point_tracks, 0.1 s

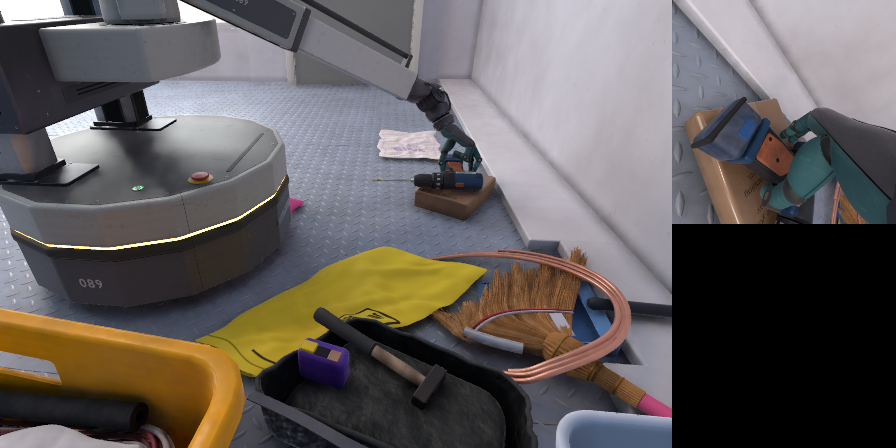R 372 -167 1213, -9 97 23, 97 13 -18, 71, tips 16 5 122, 24 89 123, 6 93 123, -8 30 73, -18 31 65. Camera 559, -1 -86 -50
0: (463.1, 128.2, 1.185)
1: (441.3, 166.8, 1.221)
2: (472.1, 170.1, 1.205)
3: (0.016, 0.005, 0.122)
4: (0.024, 0.089, 0.123)
5: (0.006, 0.093, 0.123)
6: (-0.008, 0.030, 0.073)
7: (-0.018, 0.031, 0.065)

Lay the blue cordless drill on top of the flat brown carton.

0: (463.1, 128.3, 1.185)
1: (441.8, 166.9, 1.221)
2: (471.6, 170.0, 1.205)
3: (0.015, 0.006, 0.122)
5: (0.006, 0.090, 0.123)
6: (-0.009, 0.031, 0.078)
7: (-0.018, 0.032, 0.069)
